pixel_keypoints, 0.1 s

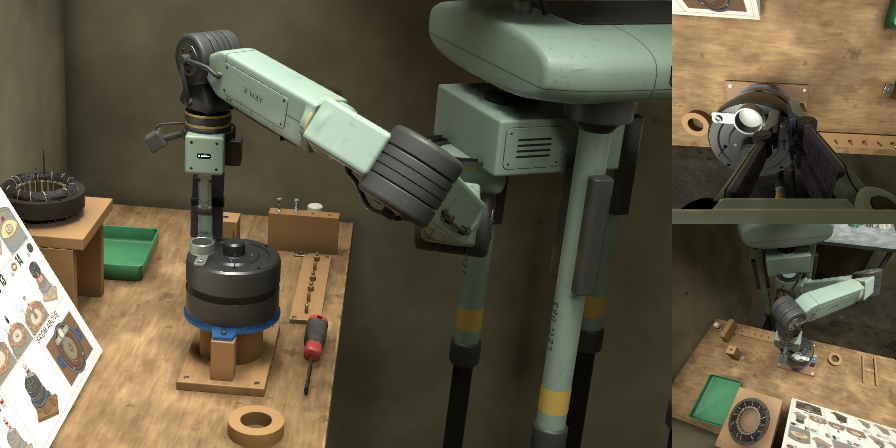R -183 7 1579, -6 93 36, 1 -36 93, 8. Base. Camera 768, 6 -93 -36

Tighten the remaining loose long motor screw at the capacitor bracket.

R372385500369511502372502499 B500500500
